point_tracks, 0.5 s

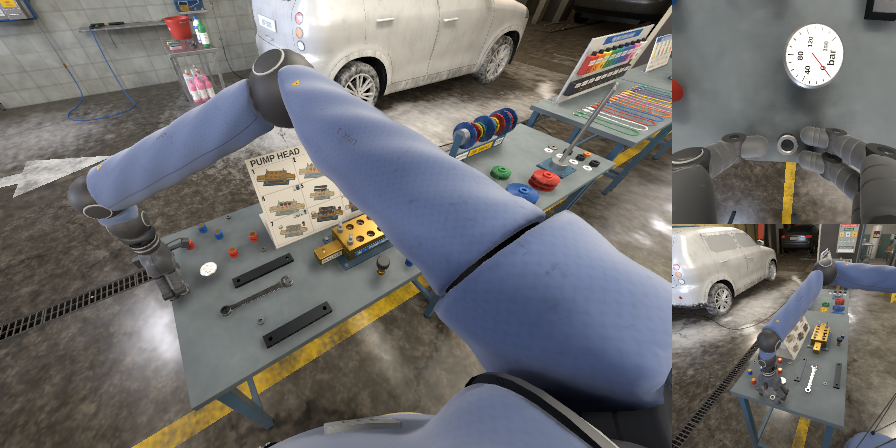R -474 179 783, 0 69 73, 52 62 -59, 35, tips 0 -30 159, 15 28 160, -15 28 160. Base. Head -15 46. Camera 696, 0 -69 -72
0: (158.6, 258.7, 0.696)
1: (176.8, 275.3, 0.799)
2: (179.7, 289.0, 0.766)
3: (0.000, -0.030, 0.159)
4: (0.015, 0.028, 0.160)
5: (-0.015, 0.028, 0.160)
base: (0.000, 0.000, 0.000)
head: (-0.261, 0.805)

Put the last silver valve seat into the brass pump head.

0: (157.8, 258.2, 0.694)
1: (176.6, 276.8, 0.792)
2: (178.7, 286.7, 0.769)
3: (0.000, -0.023, 0.159)
4: (0.015, 0.018, 0.160)
5: (-0.015, 0.018, 0.160)
